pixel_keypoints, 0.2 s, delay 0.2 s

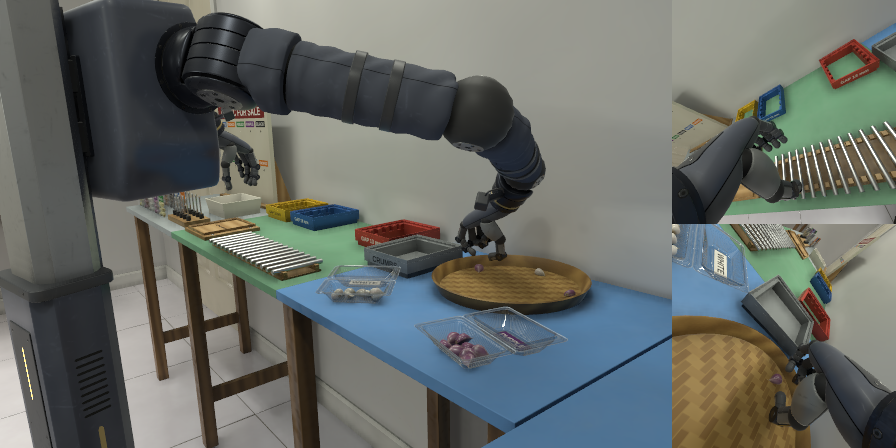R 303 72 1073, 21 92 33, -60 -15 79, 19, tips 17 23 107, 17 71 107, 7 44 74, -10 40 66, -21 39 59. L -235 -103 1292, 5 97 22, -65 20 -73, 60, tips 15 -10 124, 21 -84 125, 4 -84 125, -12 -85 122, -27 -87 109. Camera 352, -5 -97 -22

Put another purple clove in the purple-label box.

R640489505654571507641566503t500500500i500499501m500500500r500500499l501500499 L400364500t500500500i500500500m500500500r500500500
